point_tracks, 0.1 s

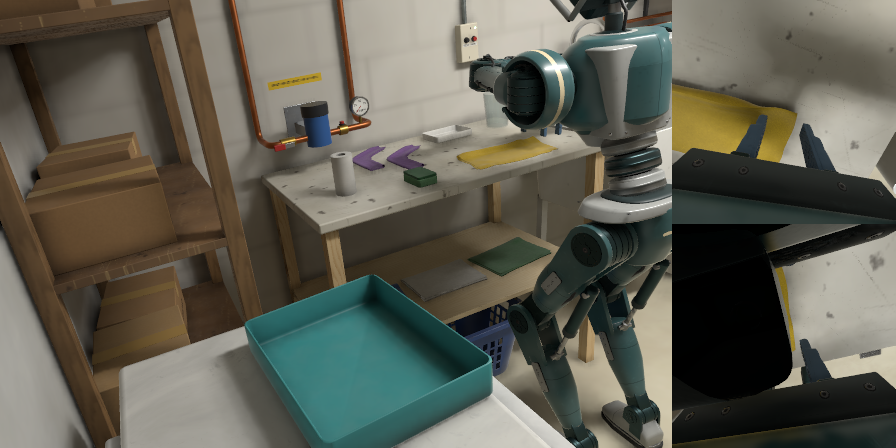R 687 -295 1662, 6 93 36, 96 -15 24, 44. L 658 -327 1756, 7 93 36, 95 -16 25, 46. Base. Camera 1390, -14 -92 -38
0: (553.3, 92.2, 1.619)
1: (541.3, 131.7, 1.654)
2: (558.5, 129.5, 1.670)
10: (532.5, 89.8, 1.713)
11: (538.4, 125.0, 1.765)
12: (521.5, 127.4, 1.748)
base: (0.000, 0.000, 0.000)

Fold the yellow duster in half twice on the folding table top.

0: (554.4, 96.4, 1.621)
1: (542.4, 135.7, 1.656)
2: (559.6, 133.5, 1.671)
10: (534.6, 93.7, 1.716)
11: (540.4, 128.8, 1.768)
12: (523.6, 131.1, 1.751)
